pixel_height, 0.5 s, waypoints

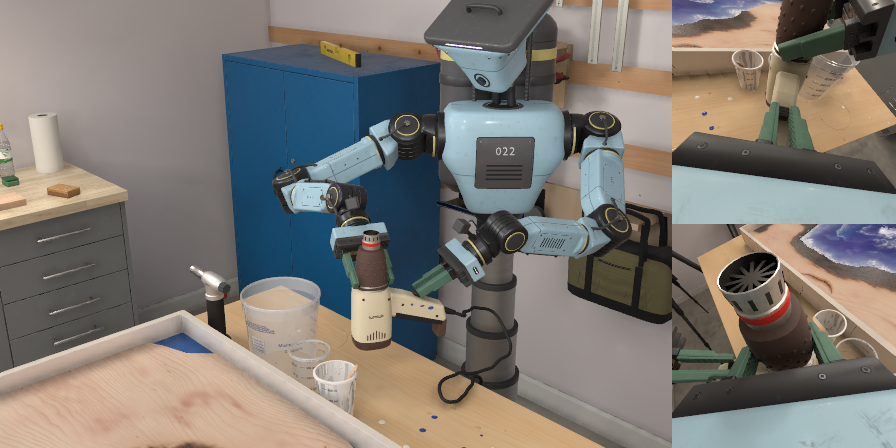R 56 648 1466, 23 54 -81, -96 0 -27, 62. L 158 687 1504, -85 49 -20, -24 -3 97, 15. Camera 889, -1 34 94, 100 2 0

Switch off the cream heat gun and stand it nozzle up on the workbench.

R372277243500500499490 L413285209500500500486
